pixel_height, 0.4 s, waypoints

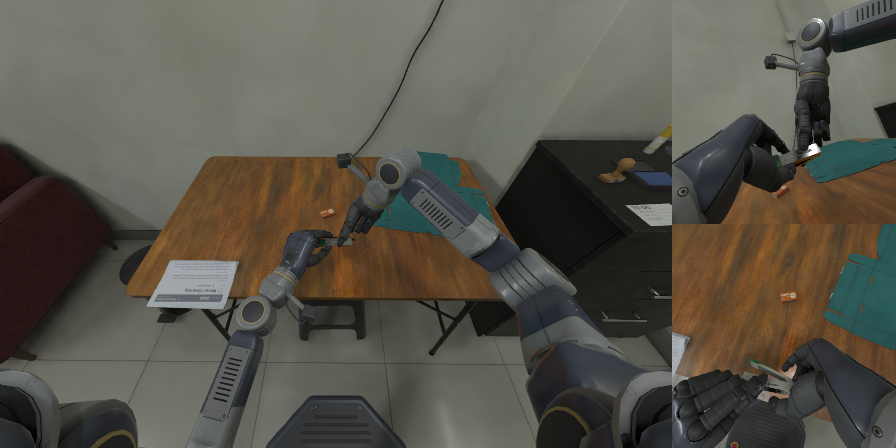R 15 488 390, -48 74 -47, 7 57 82, 27, tips 15 18 125, 15 76 126, 6 43 74, -10 41 65, -21 39 60. L -19 487 379, 57 50 65, -5 81 -58, 6, tips 15 -30 124, 16 -57 125, 6 -45 63, -10 -43 56, -22 -42 51. Base. Head 0 48. Camera 639, 0 75 67, 100 0 0

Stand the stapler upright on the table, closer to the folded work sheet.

R343234158t500500500i500500500m500500500r500499501l499500499 L327240153500500500494t503488497i502512496m500500500r500501500l500500500 B500500500 E499500
